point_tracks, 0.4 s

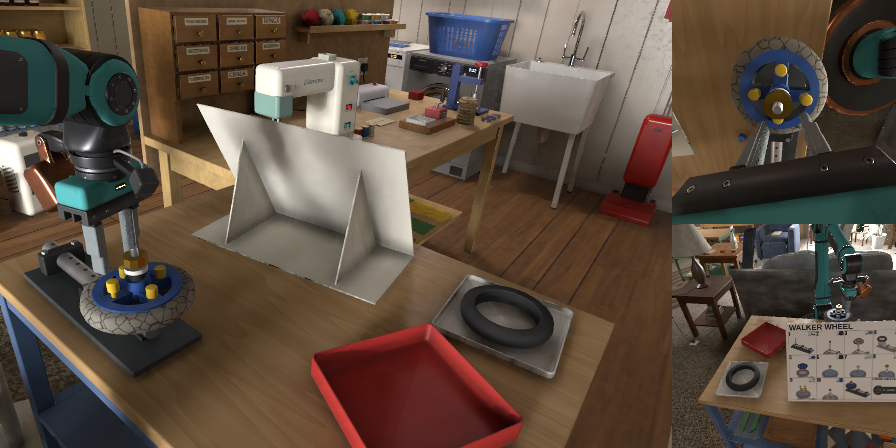R -300 43 653, -7 90 44, -37 39 -85, 44. Camera 488, 7 -89 -45
0: (103.1, 171.8, 0.600)
1: (132.6, 244.4, 0.680)
2: (97.2, 265.2, 0.626)

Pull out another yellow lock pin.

0: (111.4, 187.0, 0.618)
1: (143.6, 258.0, 0.694)
2: (100.5, 274.9, 0.648)
